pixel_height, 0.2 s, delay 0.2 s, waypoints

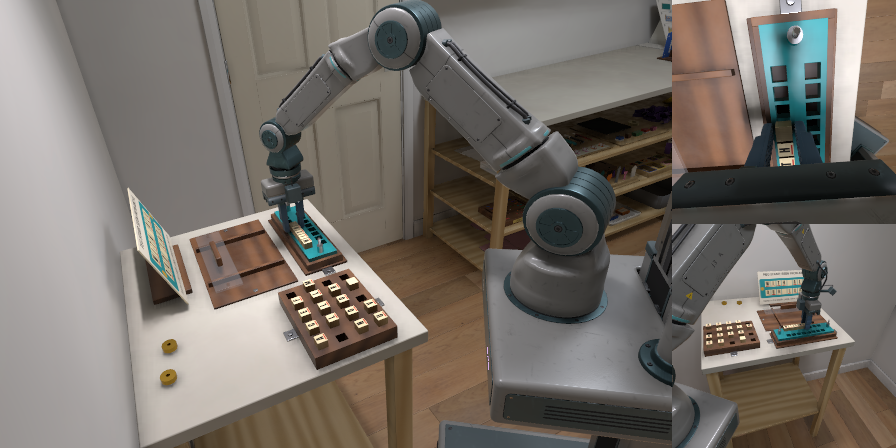R -148 567 971, 0 100 -1, 91 1 41, 26. Base. Camera 615, -4 51 86, 100 8 0

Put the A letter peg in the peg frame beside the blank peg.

R293217087501500499500 B500500500
